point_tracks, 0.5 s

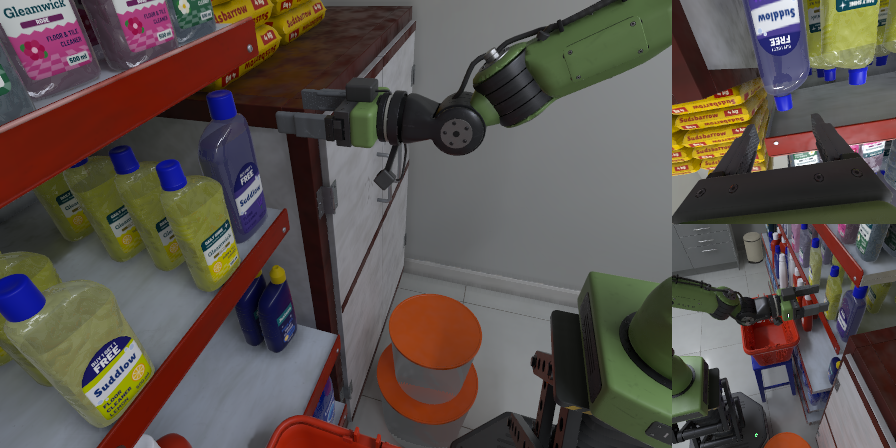R -53 -162 576, -93 -16 32, -35 60 -72, 74. Camera 816, -7 -79 -61
0: (379.3, 116.0, 0.538)
1: (310.8, 97.3, 0.610)
2: (283.4, 123.1, 0.543)

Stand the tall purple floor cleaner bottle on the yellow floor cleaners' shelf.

0: (378.0, 116.1, 0.538)
1: (309.6, 97.5, 0.610)
2: (282.1, 123.3, 0.543)
